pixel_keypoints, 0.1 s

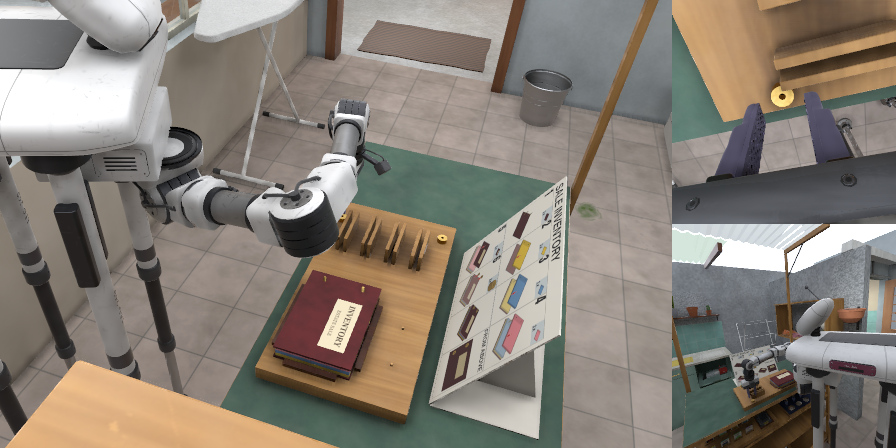R 19 -48 1337, -6 77 64, -32 59 -74, 34. Camera 916, 6 -76 -65

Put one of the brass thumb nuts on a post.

R511406505510460505504480505
